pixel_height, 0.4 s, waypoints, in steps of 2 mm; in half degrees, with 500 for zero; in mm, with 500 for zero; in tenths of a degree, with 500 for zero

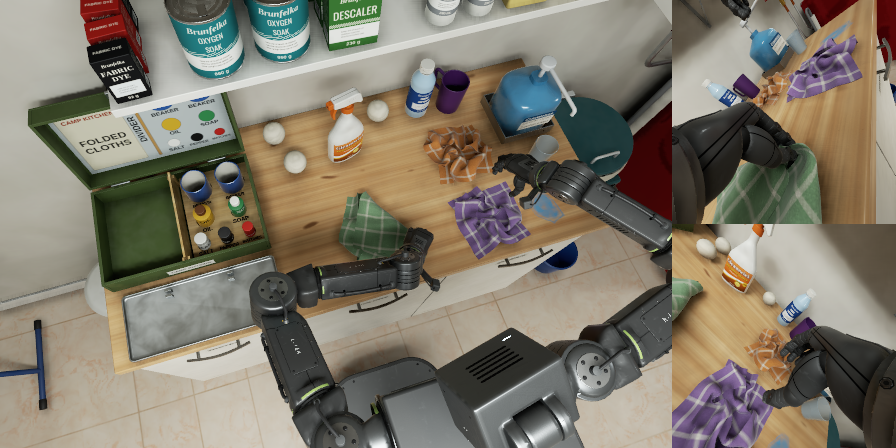R 409 976 493, -2 100 3, -42 -4 91, 53, tips 13 7 105, 18 72 106, 3 72 105, -11 73 102, -24 74 92. L 228 1129 381, 8 98 16, -46 17 -87, 0, tips 12 -30 105, 18 -43 106, 5 -42 107, -11 -38 102, -23 -40 92. Base. Camera 2077, 1 93 37, 100 -1 0

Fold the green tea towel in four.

R504181551500500500501t500500500i500500500m500500500r500500500l500500500 L419246474500500500538t501519499i499476500m497478499r499474501l499473501 B500500500
